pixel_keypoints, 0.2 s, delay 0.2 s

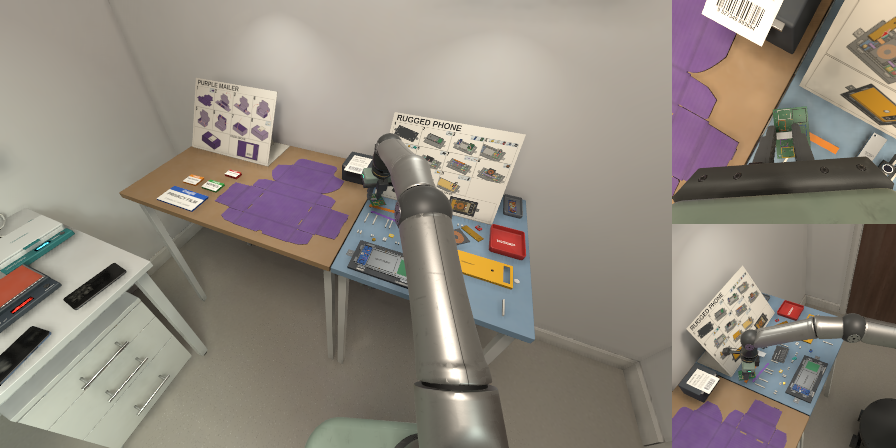R 133 -100 1002, -9 54 84, 98 -9 16, 22. Base. Camera 691, 0 -71 -70

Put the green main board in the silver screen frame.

R551442421540476435549477429
